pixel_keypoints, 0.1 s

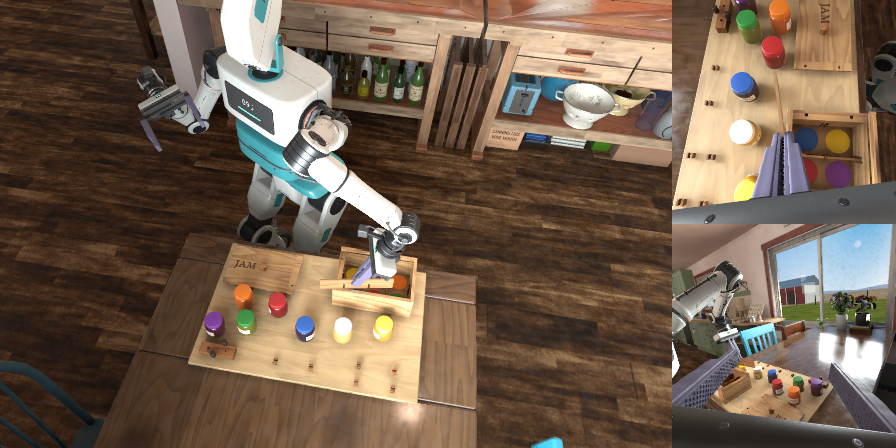R -448 -258 1399, 50 73 -47, -85 51 -12, 128. L 57 157 1353, -43 57 70, -3 -78 62, 3. Base. Camera 1325, 2 -62 -79

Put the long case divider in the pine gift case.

R330326500 L554532512531563511532569515 B500500500
